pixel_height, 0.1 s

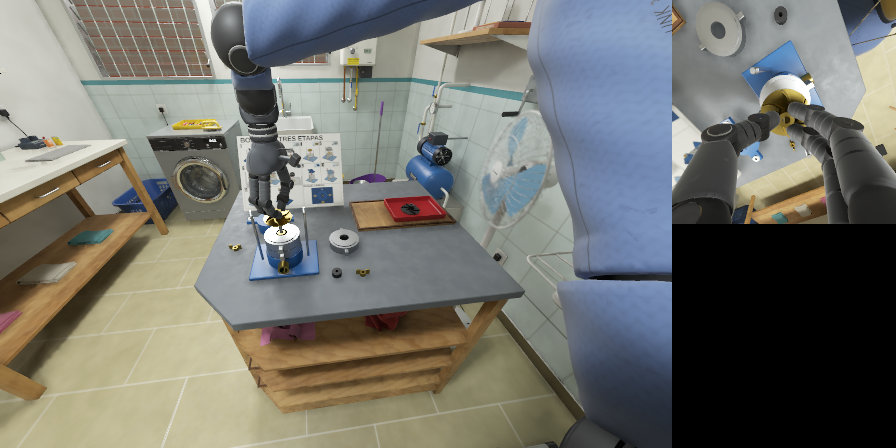R -158 313 509, 0 100 1, -46 0 -89, 8, tips 0 -17 176, 15 14 178, -15 14 178. Base. Head -12 36. Camera 507, 0 58 81, 100 0 0

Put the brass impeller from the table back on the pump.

R276207193498500499492t500509497i500493498m500492497 B500500500 E500500
